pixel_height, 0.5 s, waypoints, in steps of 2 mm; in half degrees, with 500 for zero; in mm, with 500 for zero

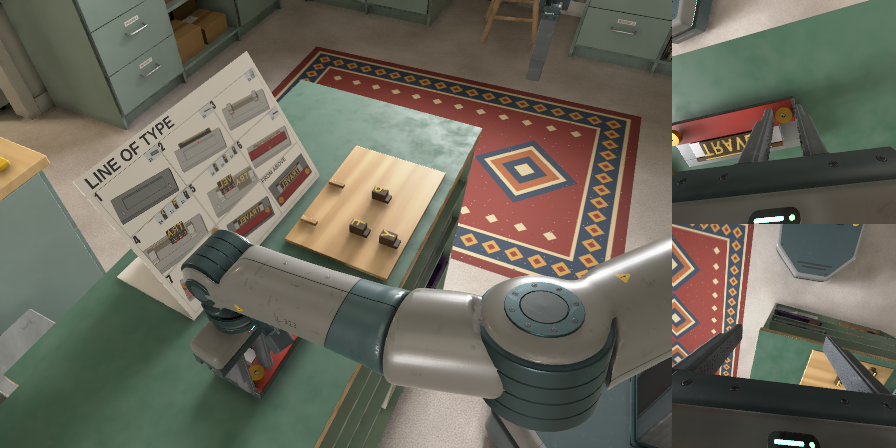R 375 509 887, 0 100 0, -37 0 -93, 128. L -144 710 341, 0 100 0, -54 0 -84, 33. Camera 1604, -2 74 67, 100 3 0

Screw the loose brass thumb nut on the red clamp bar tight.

R537054547500500500500 L255371447501368500500
